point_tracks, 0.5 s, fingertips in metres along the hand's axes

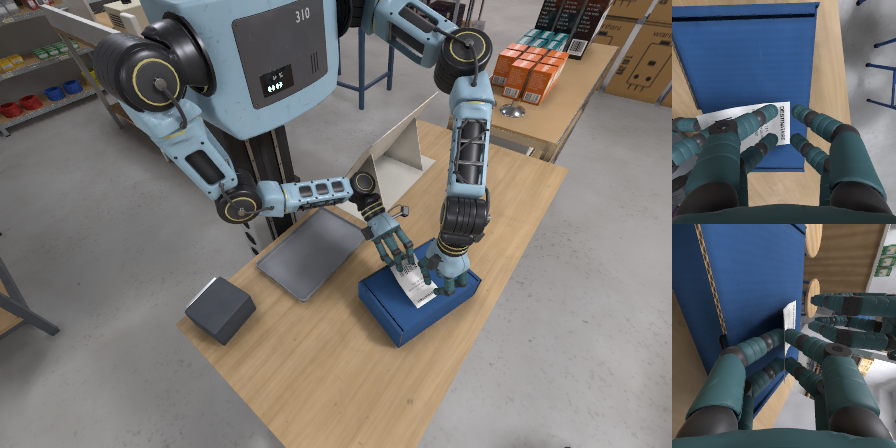R 166 98 780, 48 87 -13, 22 -26 -94, 0, tips 19 -6 130, 19 7 130, -19 6 131, -19 -6 130. L 236 132 724, 5 66 75, 51 63 -59, 13, tips 19 15 131, 19 -14 131, -19 -14 131, -19 15 131. Base. Camera 1566, -6 -67 -74
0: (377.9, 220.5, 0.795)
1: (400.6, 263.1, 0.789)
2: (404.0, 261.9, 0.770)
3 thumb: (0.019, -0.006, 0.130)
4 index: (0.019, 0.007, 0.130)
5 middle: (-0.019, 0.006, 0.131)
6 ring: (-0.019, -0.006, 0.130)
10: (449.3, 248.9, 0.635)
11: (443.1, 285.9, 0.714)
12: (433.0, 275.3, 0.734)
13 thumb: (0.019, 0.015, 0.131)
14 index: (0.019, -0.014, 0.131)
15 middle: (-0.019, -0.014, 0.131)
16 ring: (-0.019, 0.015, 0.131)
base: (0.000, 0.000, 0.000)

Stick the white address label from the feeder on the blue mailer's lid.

0: (378.0, 220.4, 0.795)
1: (400.7, 263.0, 0.789)
2: (404.2, 261.8, 0.771)
3 thumb: (0.019, -0.002, 0.128)
4 index: (0.019, -0.001, 0.127)
5 middle: (-0.019, -0.004, 0.126)
6 ring: (-0.019, 0.002, 0.127)
10: (431.0, 263.1, 0.664)
11: (425.9, 295.6, 0.746)
12: (418.6, 287.9, 0.760)
14 index: (0.019, -0.013, 0.131)
15 middle: (-0.019, -0.013, 0.131)
16 ring: (-0.019, 0.014, 0.130)
